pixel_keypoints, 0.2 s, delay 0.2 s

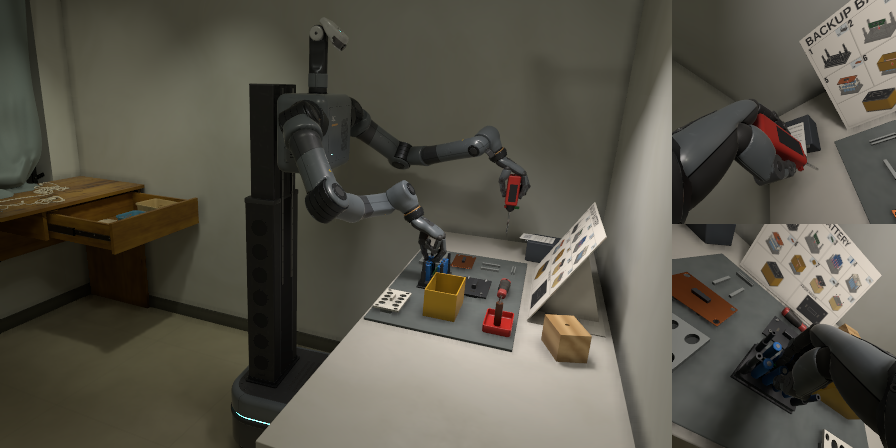R 300 104 1572, -4 96 28, 92 14 -36, 9, tips 16 35 123, 25 62 124, 6 59 124, -14 42 56. L 631 -107 1773, -1 96 29, -98 -6 16, 36, tips 13 -21 123, 26 -72 125, 6 -74 125, -14 -67 121. Base. Camera 613, 3 -96 -28

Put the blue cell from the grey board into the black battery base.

R596497501589550500596552502t502513496i499492498m500494498r500500500 L678403500668453499680453500t506468490i498520495m500514495r500500500 B500500500
